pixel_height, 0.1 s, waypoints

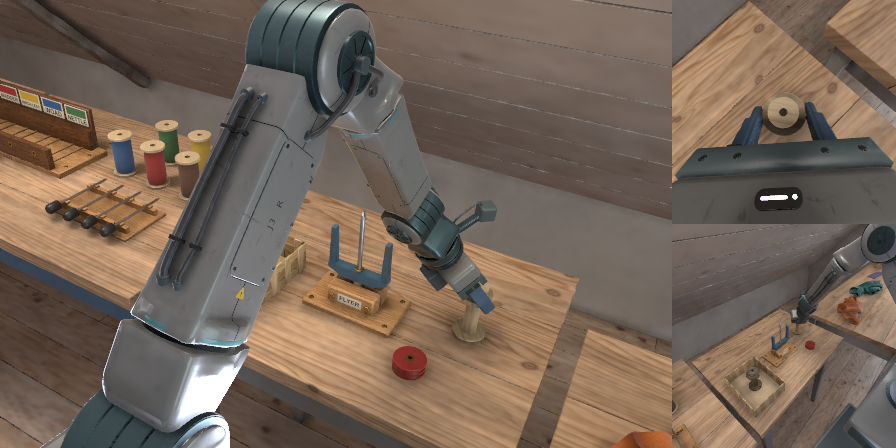R 252 631 765, 57 80 21, 34 0 -94, 55. Camera 720, 2 55 83, 100 -4 0

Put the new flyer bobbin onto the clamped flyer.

R475292090500498500460
